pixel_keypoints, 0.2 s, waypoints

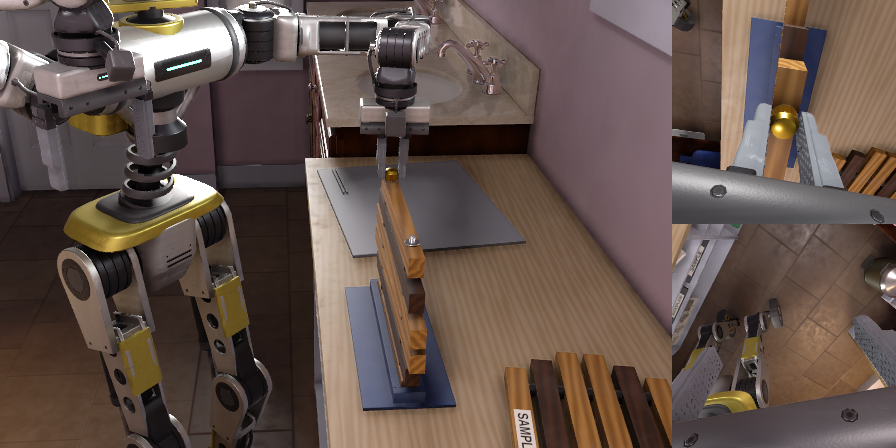R -270 -72 884, -1 89 46, -62 35 -70, 110. L 94 -91 1289, -1 89 46, 100 1 1, 22. Base. Camera 778, 1 -89 -46

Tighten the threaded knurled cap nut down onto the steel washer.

R254255500 L557318500571419500539419500 B500500500
